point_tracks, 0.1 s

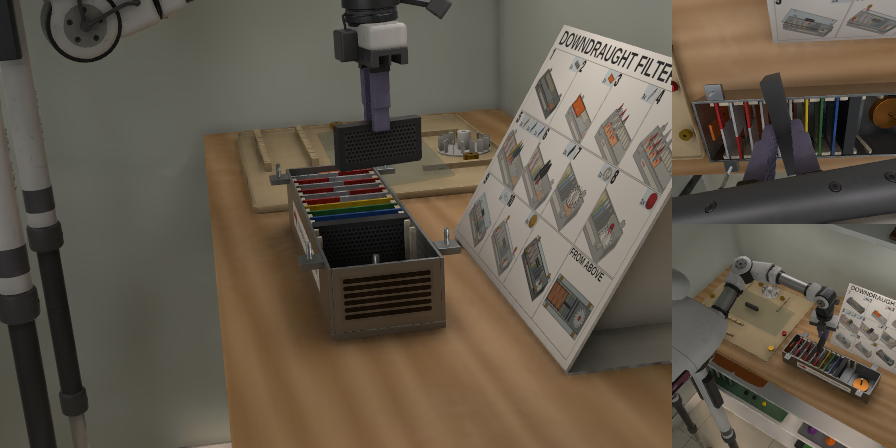R 51 -130 1258, 7 95 31, 32 27 -91, 17. Base. Camera 1232, -6 -95 -30
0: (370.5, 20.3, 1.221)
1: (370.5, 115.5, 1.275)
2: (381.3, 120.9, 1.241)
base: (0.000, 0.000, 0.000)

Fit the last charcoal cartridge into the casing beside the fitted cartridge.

0: (362.0, 28.3, 1.154)
1: (365.5, 129.9, 1.200)
2: (369.7, 133.3, 1.181)
